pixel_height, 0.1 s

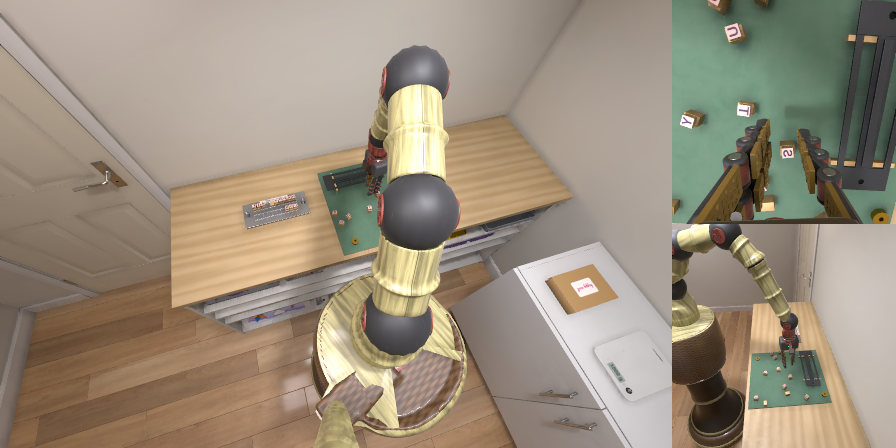R 142 916 673, -1 100 0, -38 -1 92, 28. Base. Camera 1016, 0 88 48, 100 0 0

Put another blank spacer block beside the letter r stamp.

R387184098500498499500 B500500500
